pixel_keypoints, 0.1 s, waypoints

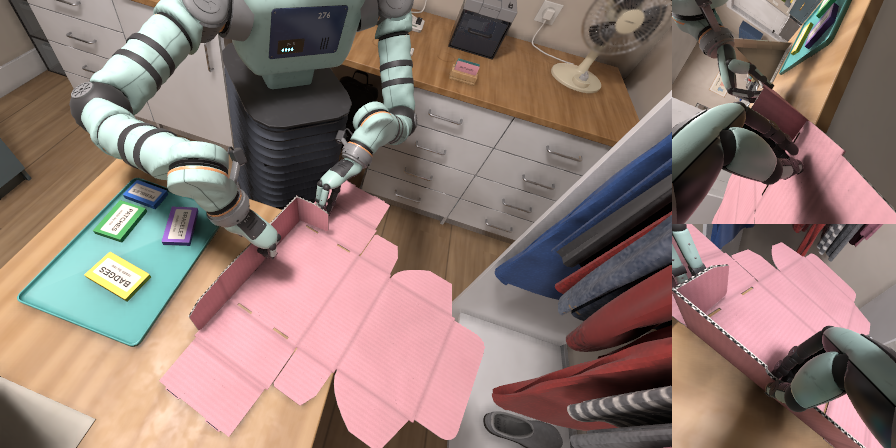R -136 39 628, -21 36 91, 82 57 -4, 0, tips 13 32 103, 18 42 104, 4 43 104. L -21 -32 737, -18 82 54, 60 -34 72, 4, tips 13 -31 105, 18 -48 106, 4 -47 106. Base. Camera 1439, 14 -58 -80

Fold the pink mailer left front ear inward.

R426497505421527505430537505t503528486i498486493m500485490 L501399500495473503486480497t500500500i500500500m500500500 B500500500
